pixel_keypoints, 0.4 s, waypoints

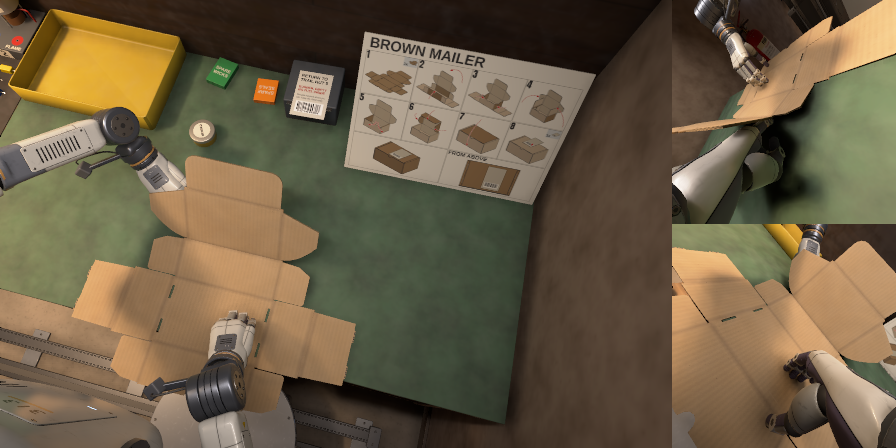R -200 246 938, 1 45 89, -10 -89 45, 67, tips 15 15 126, 21 100 124, 5 94 124, -13 97 122, -28 97 106. L -336 -45 1065, 17 24 96, -56 -78 30, 0, tips 27 -84 88, 27 -142 99, 5 -40 64, -10 -38 59, -21 -38 54. Base. Camera 1871, 1 -33 -94

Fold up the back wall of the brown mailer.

R383665511397723507397661507t500500500i500489503m498502503r500500500l500500500 L320450467339470472344481473t500500500i502496495m500500500r500500500l500500500 B500500500
